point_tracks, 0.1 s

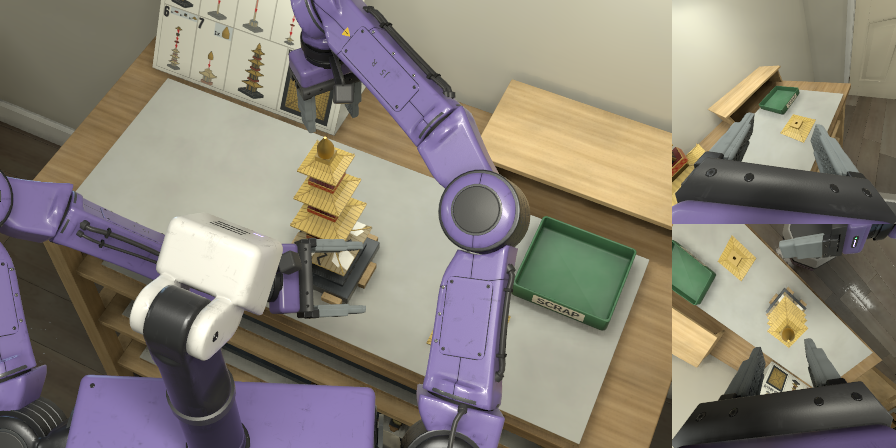R -8 -158 1374, 2 57 82, -91 35 -22, 56. L 25 78 1392, 91 1 41, 4 99 -11, 80. Camera 1448, -2 -57 -82
0: (326.6, 51.7, 1.275)
1: (353.4, 103.4, 1.382)
2: (304.7, 120.8, 1.365)
10: (274.1, 278.2, 1.343)
11: (353.8, 311.6, 1.386)
12: (350.6, 242.4, 1.398)

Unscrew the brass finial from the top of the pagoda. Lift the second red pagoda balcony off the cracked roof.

0: (321.8, 64.4, 1.302)
1: (347.6, 112.4, 1.411)
2: (301.2, 131.9, 1.392)
10: (274.6, 299.7, 1.393)
11: (358.8, 306.7, 1.434)
12: (333.6, 245.6, 1.455)
